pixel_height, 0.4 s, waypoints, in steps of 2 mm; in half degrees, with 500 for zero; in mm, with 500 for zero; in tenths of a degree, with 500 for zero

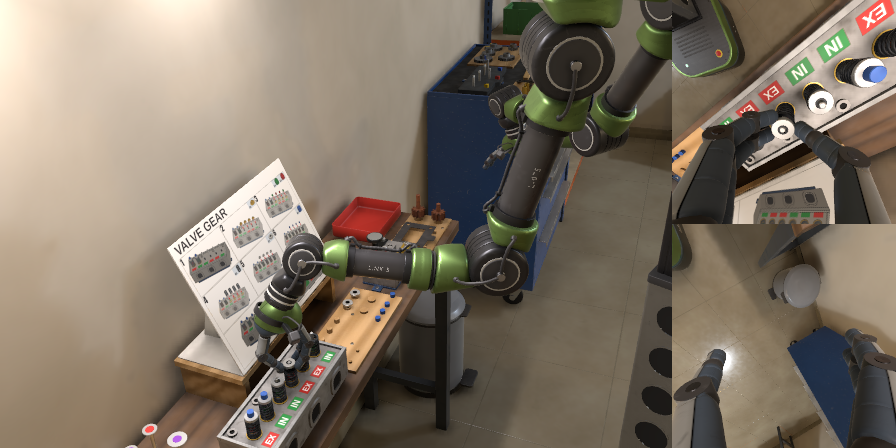R 438 908 1800, -12 96 26, -67 -27 69, 126, tips 0 -75 146, 12 74 147, -12 74 147. L -161 886 1018, 6 100 3, -92 6 -38, 18, tips 0 19 146, 12 -15 146, -12 -17 147. Base. Camera 1867, -4 50 87, 100 8 0

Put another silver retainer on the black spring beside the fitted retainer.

R508175480499499500500 L287361491500500501509t500504500i500495500m500496500 B500500500
